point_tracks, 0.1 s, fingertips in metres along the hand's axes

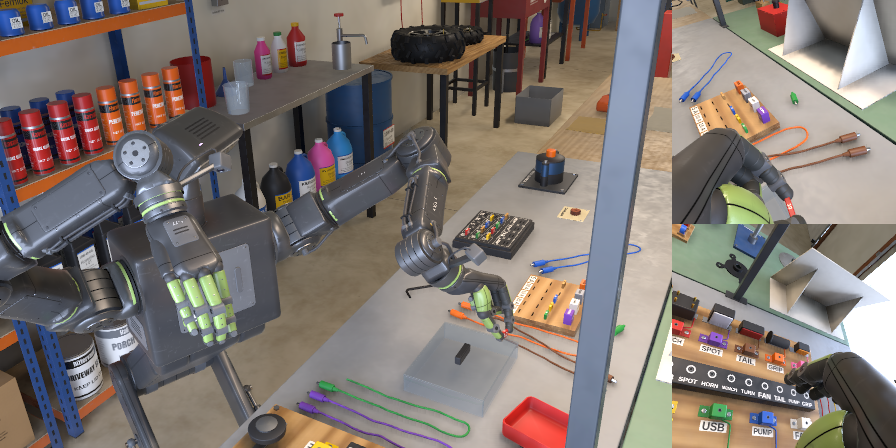R -174 118 909, 5 90 44, 57 33 -75, 96, tips 15 -12 123, 21 106 124, 4 106 125, -13 107 122, -28 104 102. L 298 188 1194, 38 92 8, -71 35 -61, 5, tips 16 -33 125, 15 -63 125, 6 -44 65, -10 -42 57, -22 -41 52. Base. Camera 1676, -5 -90 -44
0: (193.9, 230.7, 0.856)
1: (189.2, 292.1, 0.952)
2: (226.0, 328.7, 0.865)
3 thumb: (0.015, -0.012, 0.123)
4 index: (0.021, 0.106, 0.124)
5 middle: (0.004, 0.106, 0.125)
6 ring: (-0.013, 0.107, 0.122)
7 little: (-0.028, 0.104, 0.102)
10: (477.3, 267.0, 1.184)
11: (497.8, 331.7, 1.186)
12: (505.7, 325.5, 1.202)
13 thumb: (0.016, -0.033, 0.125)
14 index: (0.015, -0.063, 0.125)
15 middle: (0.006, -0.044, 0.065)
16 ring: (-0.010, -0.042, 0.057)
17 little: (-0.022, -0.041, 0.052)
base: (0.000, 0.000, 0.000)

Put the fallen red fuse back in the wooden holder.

0: (194.7, 230.1, 0.857)
1: (190.0, 291.6, 0.953)
2: (226.6, 328.2, 0.866)
10: (477.7, 266.9, 1.185)
11: (498.9, 330.9, 1.189)
12: (505.2, 326.0, 1.201)
13 thumb: (0.016, -0.041, 0.122)
14 index: (0.017, -0.055, 0.123)
16 ring: (-0.010, -0.042, 0.058)
17 little: (-0.021, -0.041, 0.052)
base: (-0.009, 0.044, 0.104)
